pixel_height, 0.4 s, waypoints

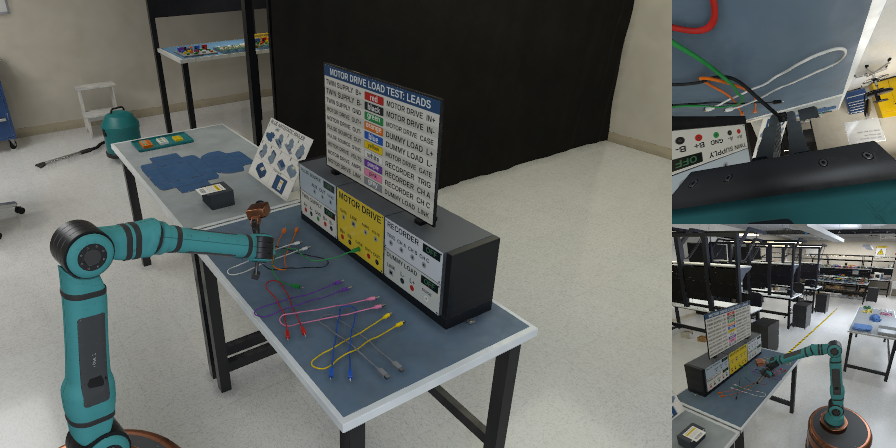R -299 985 1722, -20 53 82, -97 -1 -23, 11. Camera 1070, -1 46 89, 100 2 0

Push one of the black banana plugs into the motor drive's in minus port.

R288256103502547500489
